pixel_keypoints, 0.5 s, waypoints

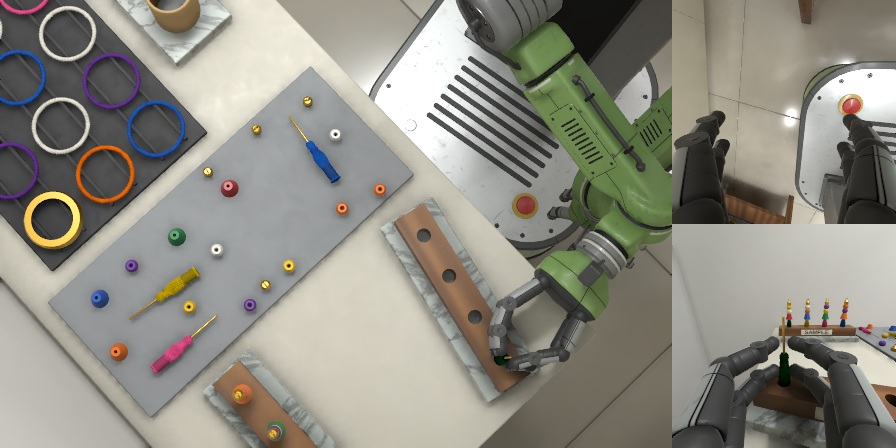R 208 156 1277, -70 71 -9, -72 -69 10, 8, tips 18 -12 146, 18 12 146, -18 13 146, -18 -13 147. L 434 9 1769, 18 24 95, -79 -54 29, 126, tips 18 74 147, 18 -74 147, -18 -74 147, -18 74 147. Base. Camera 2146, 0 -14 -99

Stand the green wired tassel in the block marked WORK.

R737585503680705503661677503t500497500i500503500m500496498r500504497 L761479500720472500795542500 B500500500
